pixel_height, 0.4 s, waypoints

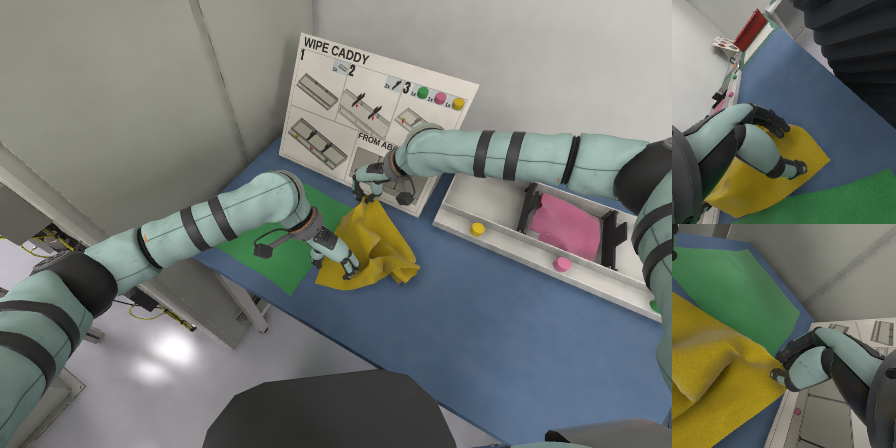R 70 515 428, 0 100 0, -87 0 50, 0, tips 14 33 103, 20 45 105, 5 44 105. L -2 536 263, 0 100 0, -95 0 30, 46, tips 13 -10 105, 20 -69 105, 5 -69 105. Base. Camera 577, 1 82 57, 100 -1 0

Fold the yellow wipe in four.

R364198062t500512495i497491496m500494496 L333274013501500500501t500501500i500500500m500500500 B500500500
